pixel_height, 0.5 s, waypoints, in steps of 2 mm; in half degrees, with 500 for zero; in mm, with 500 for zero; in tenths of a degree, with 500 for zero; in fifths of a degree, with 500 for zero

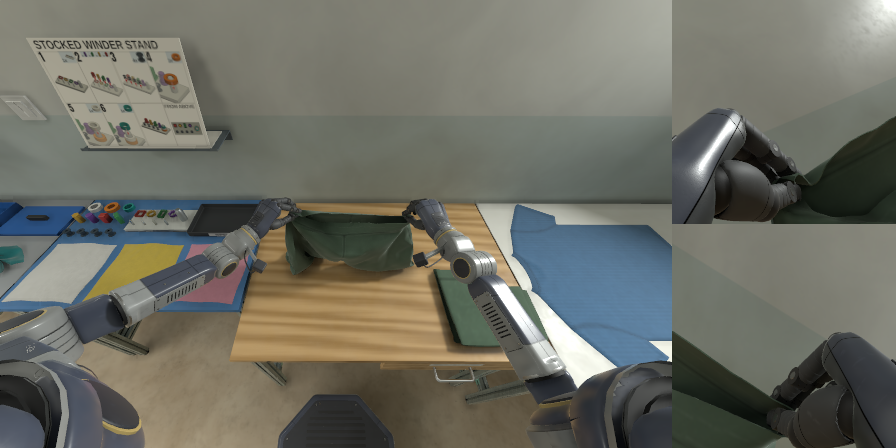R 208 507 480, -27 69 67, -14 -72 68, 0, tips 15 39 125, 22 49 125, 6 49 126, -12 47 122, -28 49 110. L -119 506 487, 60 51 61, -24 85 -47, 0, tips 15 -41 125, 22 -53 126, 3 -50 125, -12 -47 122, -28 -48 110. Base. Head 0 49. Camera 954, 0 75 66, 100 0 0

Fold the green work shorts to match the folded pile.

R407213224500500500501t505536481i497480490m499489493r500500500 L294211224500499500500t505463480i496523489m502509495 B500500500 E500500
